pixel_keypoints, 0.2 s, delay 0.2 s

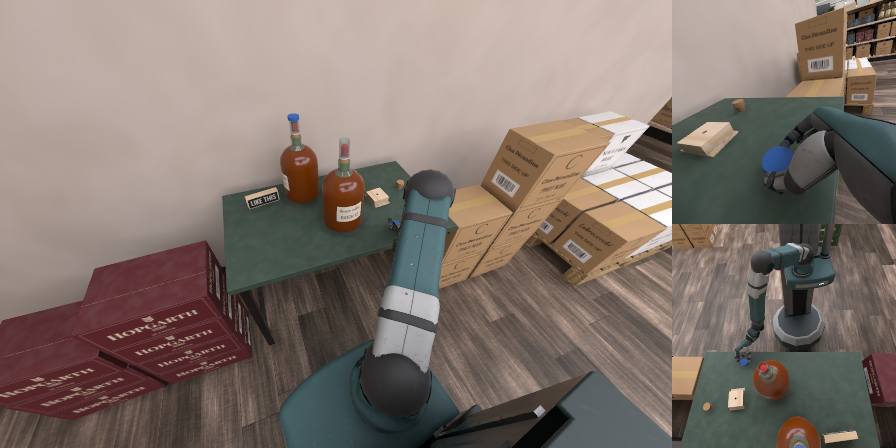R 259 2 1063, -35 -10 93, 90 -31 30, 25, tips 15 18 124, 15 73 125, 6 44 67. Camera 794, 0 -69 -72

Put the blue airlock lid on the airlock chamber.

R577478435553479443560475440t501516497i502484497m500500497
